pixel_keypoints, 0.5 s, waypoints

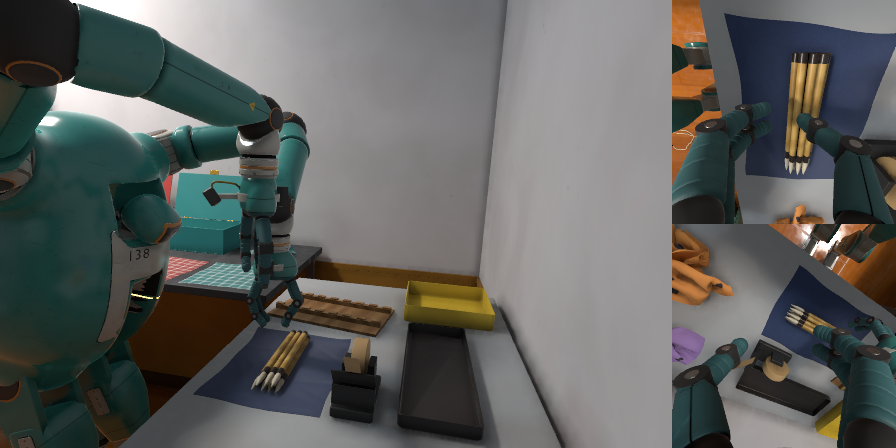R -126 72 694, -4 99 16, -35 -17 92, 73, tips 0 -50 146, 12 40 147, -12 40 147. L -126 196 896, -3 99 16, 98 6 -19, 28, tips 0 23 146, 12 -22 146, -12 -22 146. Base. Camera 420, 5 -99 -17

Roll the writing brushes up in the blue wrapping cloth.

R407491535415605568398590505t500520500i500483500m500483500 L434551523442635524424632522t500500499i500500500m500500500 B499500500
